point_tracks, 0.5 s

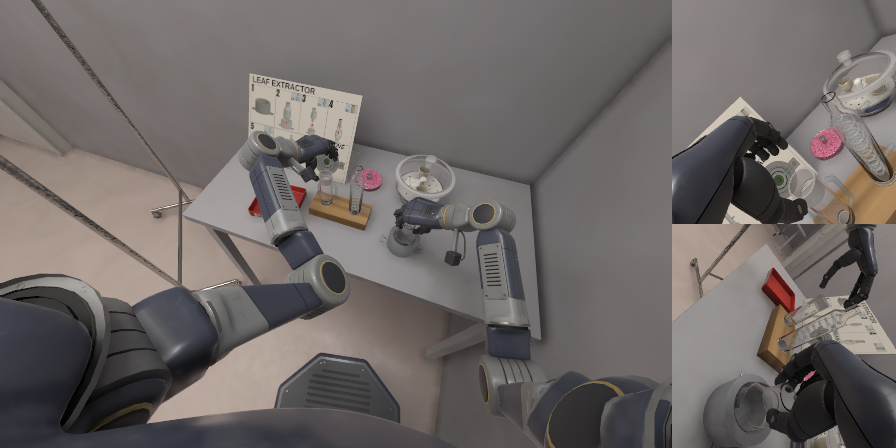R 205 9 717, -1 29 96, -88 -45 12, 28, tips 15 23 124, 21 65 126, 4 67 125, -12 59 122, -28 61 109. L -33 -164 726, 22 31 92, -62 78 -11, 64, tips 15 -8 125, 21 -86 125, 4 -86 125, -12 -87 122, -27 -89 109. Base. Camera 705, 0 -56 -83
0: (421.3, 212.4, 0.602)
1: (414.7, 230.0, 0.714)
2: (399.3, 222.5, 0.720)
3: (0.015, 0.023, 0.124)
4: (0.021, 0.065, 0.126)
5: (0.004, 0.067, 0.125)
6: (-0.012, 0.059, 0.122)
7: (-0.028, 0.061, 0.109)
10: (310.6, 140.5, 0.615)
11: (314.5, 177.2, 0.721)
12: (332.7, 155.3, 0.731)
13: (0.015, -0.008, 0.125)
14: (0.021, -0.086, 0.125)
15: (0.004, -0.086, 0.125)
16: (-0.012, -0.087, 0.122)
17: (-0.027, -0.089, 0.109)
base: (0.000, 0.000, 0.000)

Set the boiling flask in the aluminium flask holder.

0: (421.3, 212.8, 0.603)
1: (412.2, 229.1, 0.716)
2: (401.6, 223.9, 0.720)
3: (0.017, 0.043, 0.119)
4: (0.020, 0.052, 0.122)
5: (0.004, 0.061, 0.124)
7: (-0.027, 0.062, 0.109)
10: (310.7, 140.5, 0.615)
11: (314.5, 177.2, 0.721)
12: (332.8, 155.3, 0.731)
13: (0.015, -0.007, 0.125)
14: (0.021, -0.087, 0.125)
16: (-0.012, -0.086, 0.122)
